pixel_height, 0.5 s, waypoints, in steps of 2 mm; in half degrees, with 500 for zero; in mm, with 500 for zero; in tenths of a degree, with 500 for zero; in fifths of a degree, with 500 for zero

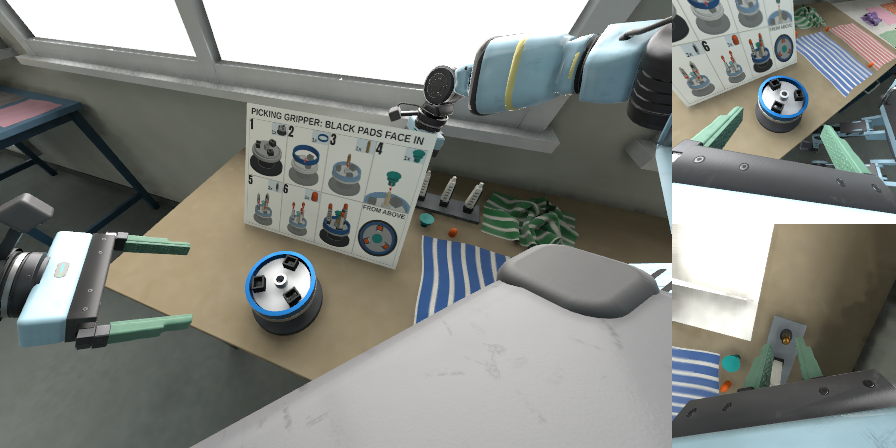R 195 376 515, -17 99 -2, -14 -1 99, 32. L -218 291 139, 72 62 32, 41 0 -91, 108. Base. Head -25 50. Camera 1280, 0 77 64, 100 0 0

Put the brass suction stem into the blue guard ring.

R404172444500500500500 L179280494 B500500500 E500500
